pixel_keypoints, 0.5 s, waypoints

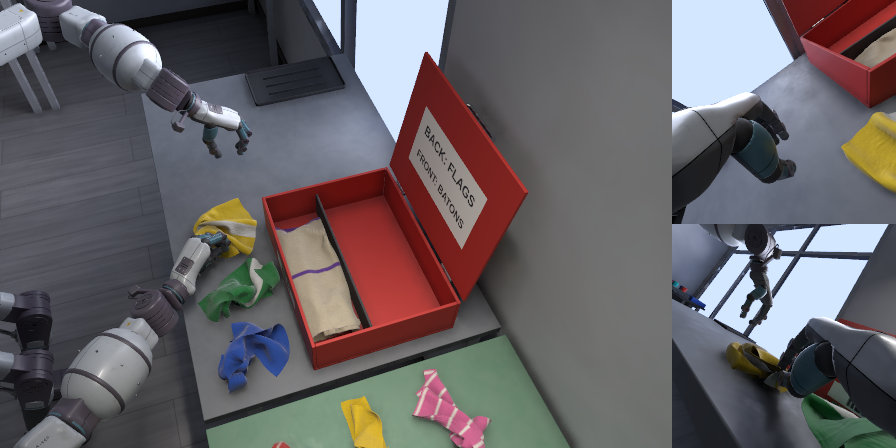R -303 66 1505, 40 -11 91, 33 -91 -25, 0, tips 22 52 150, 30 69 153, 6 69 151. L -298 -206 1628, 0 62 78, -95 25 -20, 40, tips 21 -28 153, 29 -88 155, 6 -89 154. Base. Camera 1254, 0 -63 -78

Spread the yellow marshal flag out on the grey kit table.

R353549500t503521492i499485494m500495499 L386339500381393499404385500t500500500m500500499 B500500500
